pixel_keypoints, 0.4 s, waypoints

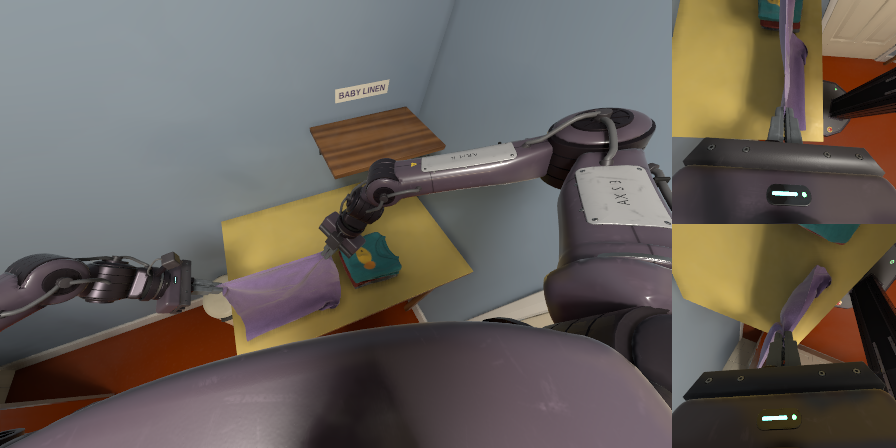R -26 83 634, -43 59 68, 70 69 -16, 2. L -310 166 580, 56 29 78, 33 79 -53, 2. Base. Camera 840, 0 -55 -83

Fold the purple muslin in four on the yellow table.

R505503555486535550490539552 L335577562384589558383582550 B500500500
